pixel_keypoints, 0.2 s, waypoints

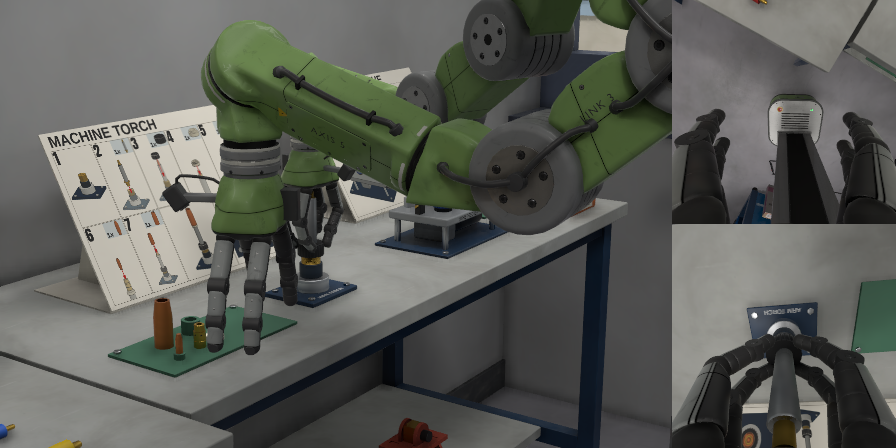R -41 25 1800, 1 97 25, -64 20 -74, 19, tips 19 -17 146, 18 18 146, -18 18 146, -18 -17 146. L -83 93 1148, 1 97 25, 21 -24 95, 126, tips 18 74 147, 18 -74 147, -18 -74 147, -18 74 147. Base. Camera 1363, -1 -97 -25

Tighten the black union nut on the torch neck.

R473412499481520494467522505t499516494i500478491m500477490r500522490 L415465500437602500398670500 B500500500
